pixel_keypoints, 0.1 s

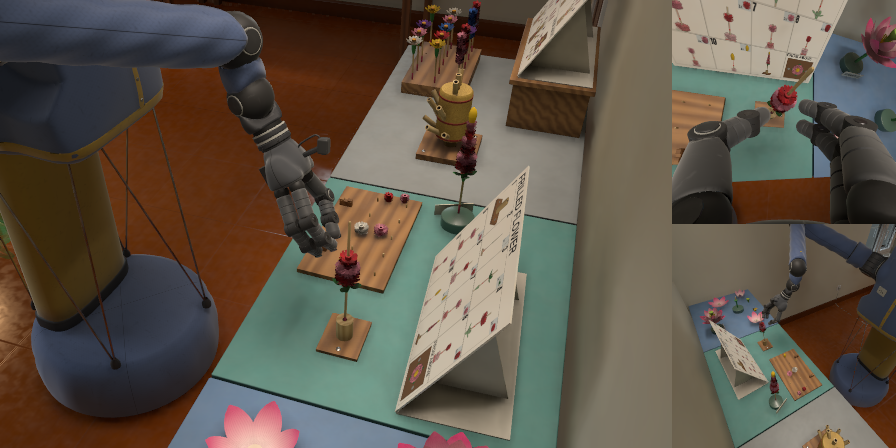R -16 20 1187, 46 86 23, -30 39 -87, 36, tips 0 -30 176, 15 28 178, -15 28 179. Camera 981, 1 -79 -62

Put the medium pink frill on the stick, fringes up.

R457421539493499537485517542t500501499i500499500m500497499
